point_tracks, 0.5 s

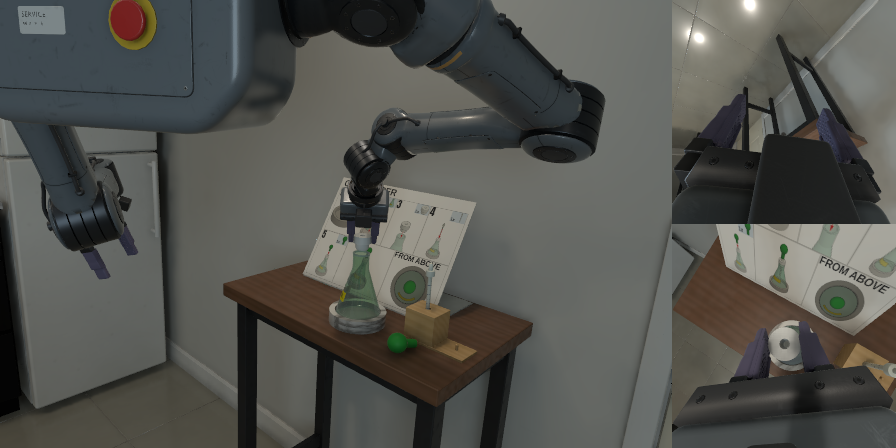R 58 23 1061, 1 64 77, 100 6 -6, 38. L -514 88 1153, 28 88 40, 26 -47 85, 94. Base. Camera 1343, 5 -97 -25
0: (363.9, 196.0, 0.969)
1: (348.4, 233.0, 1.063)
2: (375.2, 234.7, 1.060)
10: (92.2, 215.5, 1.106)
11: (131.3, 248.2, 1.202)
12: (100.3, 273.9, 1.105)
base: (0.000, 0.000, 0.000)

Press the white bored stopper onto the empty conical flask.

0: (363.6, 202.7, 0.973)
1: (351.0, 239.2, 1.066)
2: (372.0, 240.5, 1.064)
10: (92.3, 215.5, 1.106)
11: (131.3, 248.2, 1.202)
12: (100.3, 273.9, 1.105)
